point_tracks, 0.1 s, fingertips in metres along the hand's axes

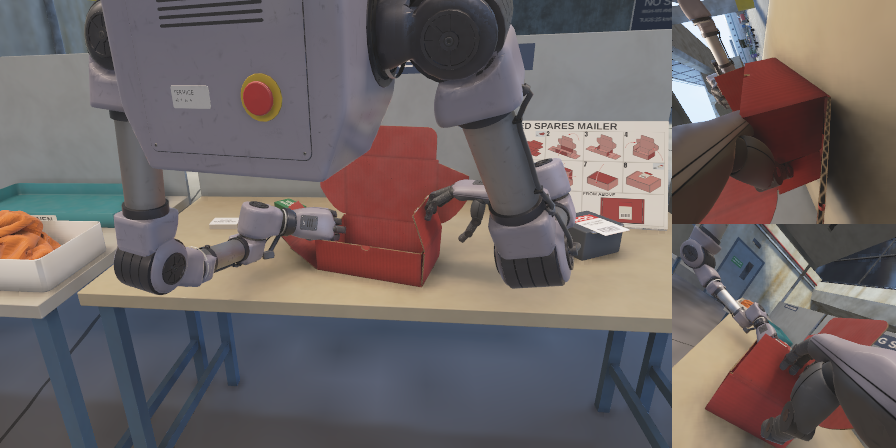R 242 3 1046, -40 74 53, -80 -57 20, 71, tips 15 4 124, 24 89 125, 5 92 125, -15 89 121, -36 87 110. L -6 23 1202, 40 5 91, -91 -9 41, 0, tips 14 -42 124, 21 -54 126, 5 -54 126, -10 -44 120, -28 -48 110. Base. Camera 520, -4 -93 -37
0: (476.4, 180.8, 0.982)
1: (463.3, 236.3, 1.037)
2: (428.3, 212.5, 1.055)
3 thumb: (0.015, 0.004, 0.124)
4 index: (0.024, 0.089, 0.125)
5 middle: (0.005, 0.092, 0.125)
6 ring: (-0.015, 0.089, 0.121)
7 little: (-0.036, 0.087, 0.110)
10: (311.1, 230.4, 1.093)
11: (329.0, 231.6, 1.207)
12: (336.2, 232.4, 1.198)
13 thumb: (0.014, -0.042, 0.124)
14 index: (0.021, -0.054, 0.126)
15 middle: (0.005, -0.054, 0.126)
16 ring: (-0.010, -0.044, 0.120)
17 little: (-0.028, -0.048, 0.110)
base: (0.000, 0.000, 0.000)

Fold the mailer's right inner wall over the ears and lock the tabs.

0: (459.6, 187.7, 1.001)
1: (448.6, 242.5, 1.056)
2: (412.0, 217.0, 1.075)
3 thumb: (0.015, 0.003, 0.124)
4 index: (0.024, 0.090, 0.125)
5 middle: (0.005, 0.095, 0.125)
6 ring: (-0.015, 0.090, 0.121)
7 little: (-0.037, 0.090, 0.109)
10: (311.2, 231.8, 1.093)
11: (329.0, 232.3, 1.206)
12: (336.4, 233.1, 1.198)
13 thumb: (0.020, -0.077, 0.105)
14 index: (0.019, -0.034, 0.117)
15 middle: (0.005, -0.039, 0.118)
16 ring: (-0.010, -0.044, 0.119)
17 little: (-0.029, -0.048, 0.110)
